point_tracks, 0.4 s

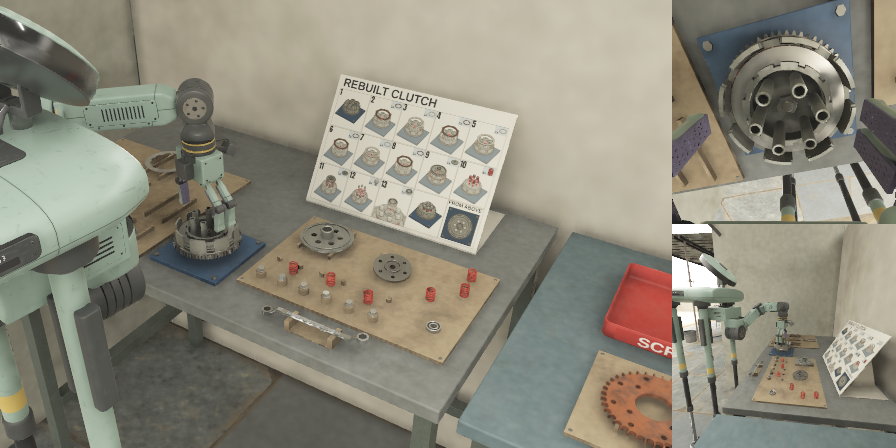R -265 -18 1469, -3 84 53, 71 39 -58, 120. Base. Camera 856, 3 -85 -53
0: (199.2, 161.0, 1.405)
1: (183.0, 201.1, 1.510)
2: (225.3, 227.7, 1.429)
base: (0.000, 0.000, 0.000)

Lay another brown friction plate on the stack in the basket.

0: (165.1, 146.2, 1.421)
1: (151.3, 186.9, 1.526)
2: (191.5, 212.4, 1.445)
